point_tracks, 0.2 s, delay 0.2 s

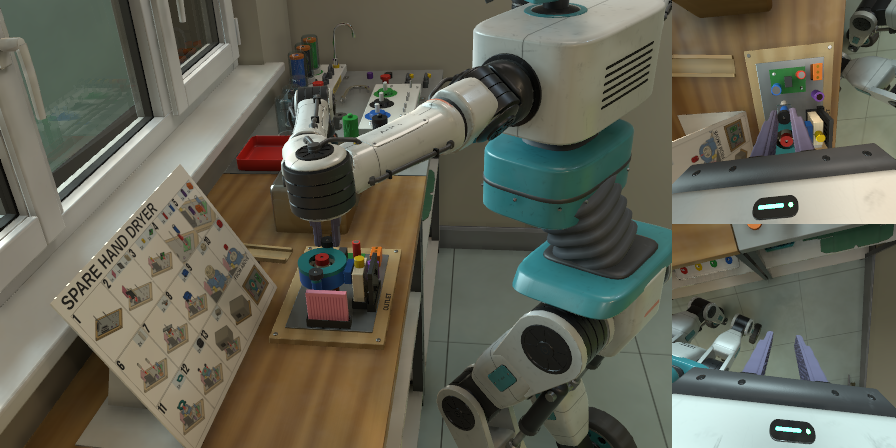R 443 -344 1646, 7 86 50, 49 -46 74, 40. L -16 26 1273, 8 87 49, 99 0 -15, 22. Base. Camera 764, -8 -86 -50
0: (523.5, 28.7, 1.587)
1: (516.5, 83.1, 1.624)
2: (524.0, 75.2, 1.669)
10: (320.6, 179.0, 1.214)
11: (337.6, 237.2, 1.270)
12: (315.1, 237.2, 1.276)
base: (0.000, 0.000, 0.000)

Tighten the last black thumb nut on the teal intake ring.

0: (523.5, 28.6, 1.586)
1: (516.5, 83.0, 1.624)
2: (524.0, 75.2, 1.668)
10: (319.9, 179.7, 1.212)
11: (330.9, 241.8, 1.258)
12: (320.6, 234.7, 1.283)
